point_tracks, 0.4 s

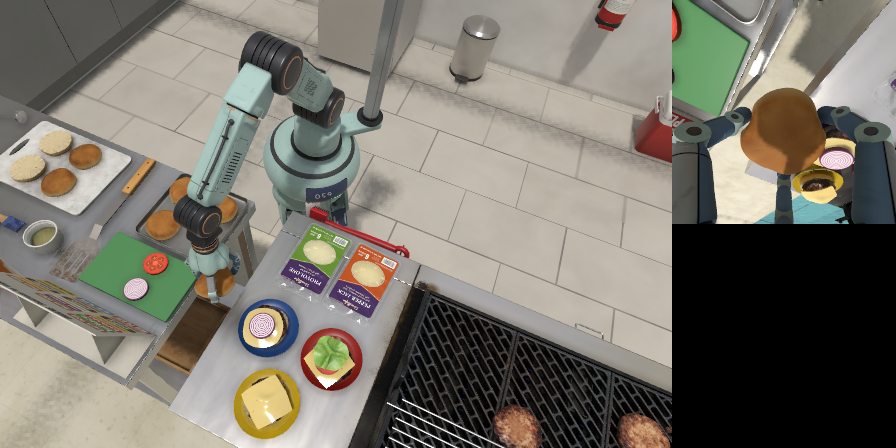R -303 143 1093, -7 64 77, 93 31 -18, 83, tips 0 -49 147, 43 25 147, -43 25 147. Base. Camera 1121, 5 -54 -84
0: (207.2, 251.7, 1.001)
1: (196.9, 272.9, 1.102)
2: (233.0, 286.6, 1.084)
3: (0.000, -0.049, 0.147)
4: (0.043, 0.025, 0.147)
5: (-0.043, 0.025, 0.147)
base: (0.000, 0.000, 0.000)

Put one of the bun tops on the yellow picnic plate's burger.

0: (222.3, 282.8, 0.959)
1: (213.2, 305.4, 1.056)
2: (243.2, 319.8, 1.034)
3: (0.000, -0.047, 0.147)
4: (0.040, 0.023, 0.147)
5: (-0.041, 0.023, 0.147)
